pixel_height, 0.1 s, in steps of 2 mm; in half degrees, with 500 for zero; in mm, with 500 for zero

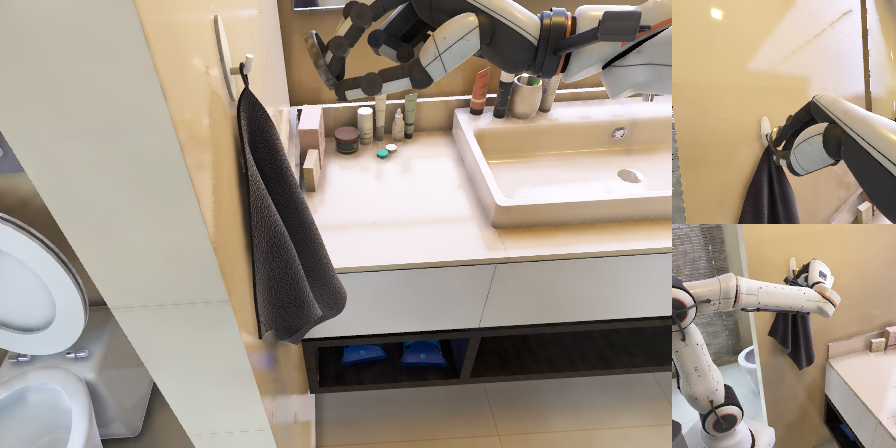R -1 226 473, -86 48 -15, -45 -60 66, 3, tips 21 54 176, 34 77 178, 9 79 178, -14 61 80, -31 59 72. Camera 1572, -3 68 73, 100 4 0

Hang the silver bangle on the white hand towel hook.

R334076672500500500497t500512496i500497499m499492496r500500500l501500500
